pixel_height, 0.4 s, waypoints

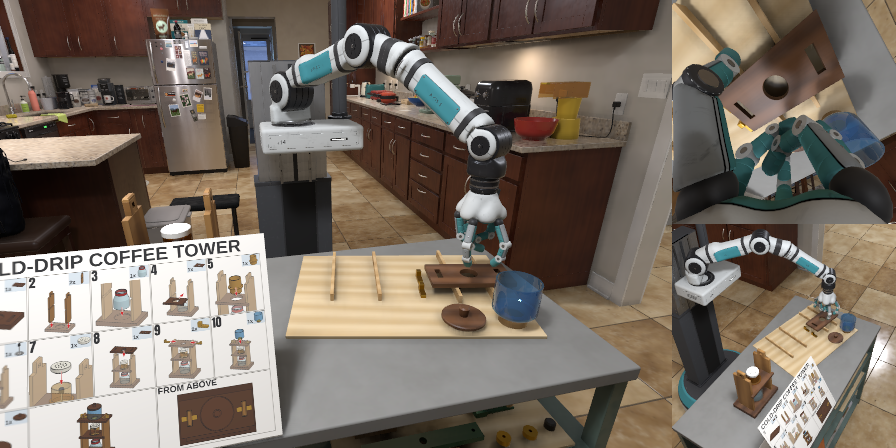R 315 397 803, 0 100 0, -1 0 -100, 104, tips 0 -82 147, -20 7 93, 29 39 147, -28 39 147, 10 3 128. Base. Camera 502, -1 37 93, 100 2 0

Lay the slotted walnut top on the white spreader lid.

R472263075500500500501t500500500i500500500m500500500r500500500l500500500 B500500500
